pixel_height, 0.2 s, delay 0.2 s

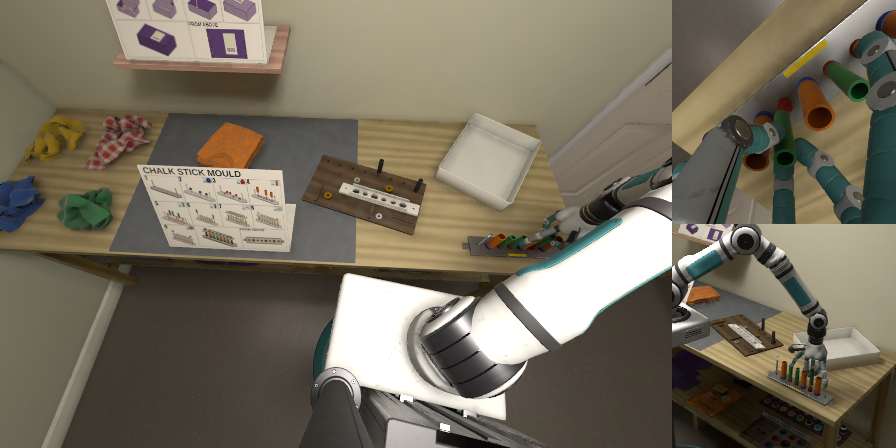R 673 791 334, 0 100 0, 12 0 99, 11, tips 0 -13 146, 89 -29 145, 8 12 147, -8 11 146, -89 -29 145. Base. Head 12 64. Camera 895, 0 90 44, 100 0 0

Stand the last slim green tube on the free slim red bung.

R548238098500500499489t500522486i499501501m490481486r509485489l500500500 E500500
